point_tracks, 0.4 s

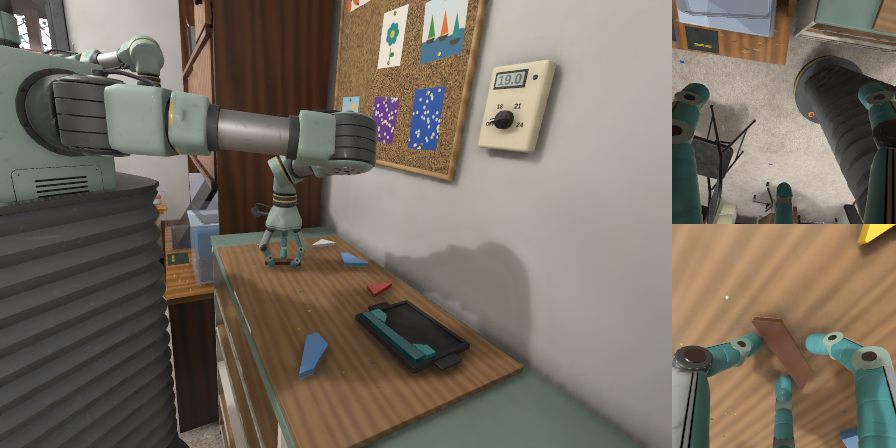R -141 93 842, -8 95 30, 80 -12 59, 49, tips 0 -33 147, 28 16 146, -28 16 147. L -548 -250 948, -8 95 29, 91 19 -37, 142, tips 0 82 147, 71 -41 147, -71 -41 147. Base. Camera 374, 8 -95 -29
0: (283.4, 214.8, 0.807)
1: (270.3, 260.3, 0.822)
2: (293.5, 255.6, 0.862)
3: (0.000, -0.033, 0.147)
4: (0.028, 0.016, 0.146)
5: (-0.028, 0.016, 0.147)
10: (149.4, 97.4, 0.914)
11: (172.4, 142.5, 0.918)
12: (134.9, 137.7, 0.978)
13: (0.000, 0.082, 0.147)
14: (0.071, -0.041, 0.147)
15: (-0.071, -0.041, 0.147)
base: (0.000, 0.000, 0.000)

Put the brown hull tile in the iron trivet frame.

0: (283.4, 214.8, 0.807)
1: (273.0, 259.7, 0.827)
2: (291.0, 256.0, 0.858)
3: (0.000, -0.023, 0.147)
4: (0.021, 0.012, 0.147)
5: (-0.020, 0.012, 0.147)
base: (0.000, 0.000, 0.001)
